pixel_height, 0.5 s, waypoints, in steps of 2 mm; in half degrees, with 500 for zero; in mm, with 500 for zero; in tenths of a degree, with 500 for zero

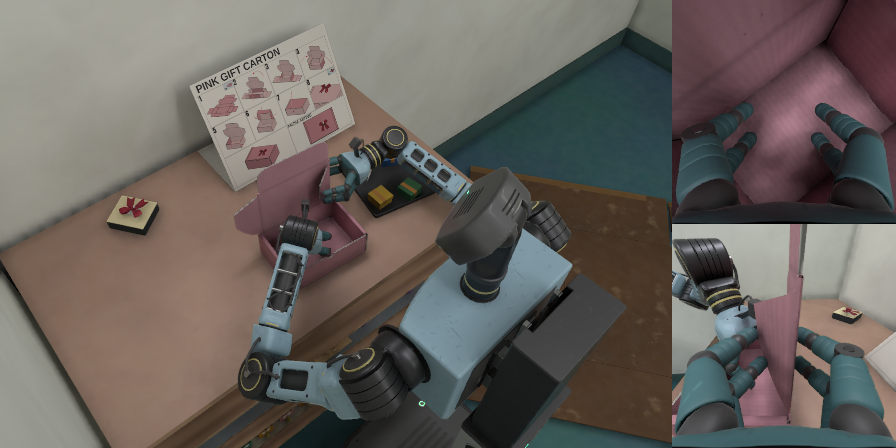R -20 1132 975, -81 13 -58, -58 0 81, 35, tips 19 -34 131, 19 17 131, -19 17 130, -19 -27 130. L -53 1246 887, 3 87 48, 100 0 -6, 64, tips 19 40 131, 19 -40 131, -19 -40 131, -19 40 131. Base. Camera 2072, 1 79 61, 100 -2 0

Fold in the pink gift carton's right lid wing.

R317188470500500500480t500512499i500490497m500491497r500518497 L305246408500500500501t500500499i500500500m500499502r500501502 B500500500
